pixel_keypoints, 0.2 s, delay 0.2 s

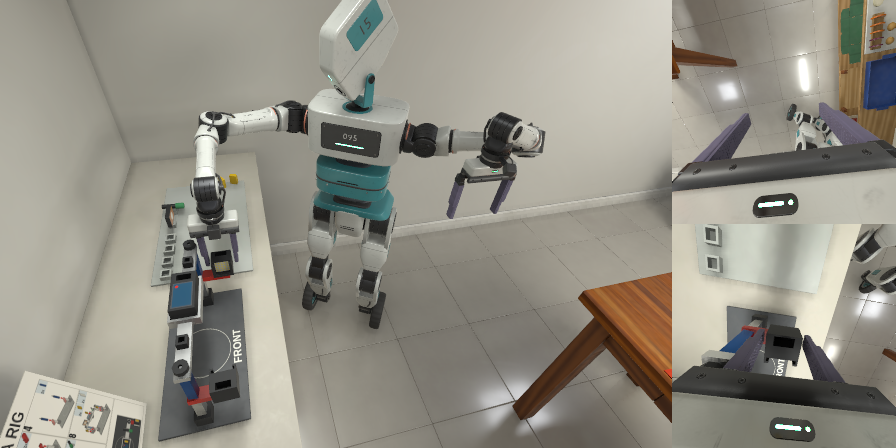R -343 105 1071, -6 75 66, 97 -13 23, 72. L 394 -38 1025, -4 74 67, -98 11 -18, 128. Base. Camera 989, 4 -74 -67

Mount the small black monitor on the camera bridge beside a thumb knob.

R377494477
